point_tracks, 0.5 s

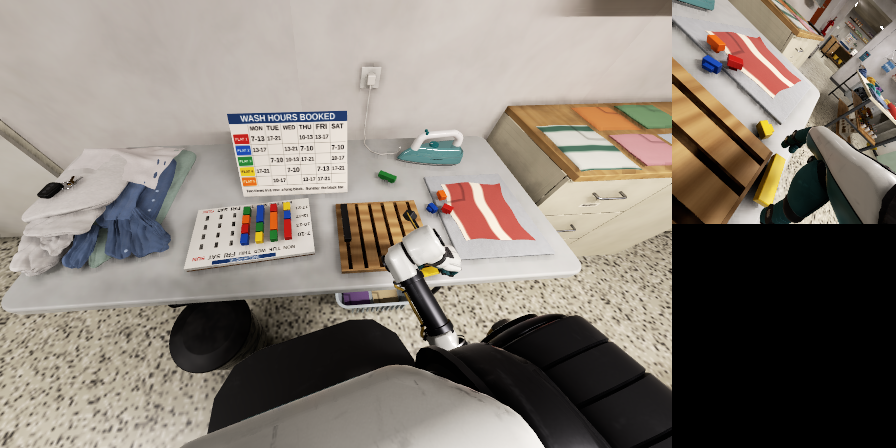R 291 128 677, -1 58 81, 97 -18 14, 86, tips 15 -4 124, 24 97 126, 7 97 125, -10 40 66, -21 39 59. Base. Head -17 52. Camera 1419, 1 -58 -81
0: (448.0, 245.6, 0.580)
1: (415.2, 269.2, 0.670)
2: (447.1, 261.8, 0.685)
3: (0.015, -0.004, 0.124)
4: (0.024, 0.097, 0.126)
5: (0.007, 0.097, 0.125)
6: (-0.010, 0.040, 0.066)
7: (-0.021, 0.039, 0.059)
base: (0.000, 0.000, 0.000)
head: (-0.302, 0.901)

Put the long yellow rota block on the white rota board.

0: (444.1, 250.8, 0.601)
1: (412.9, 273.0, 0.691)
2: (443.8, 265.8, 0.706)
3: (0.015, -0.003, 0.124)
6: (-0.010, 0.040, 0.065)
base: (0.000, 0.000, -0.001)
head: (-0.300, 0.899)
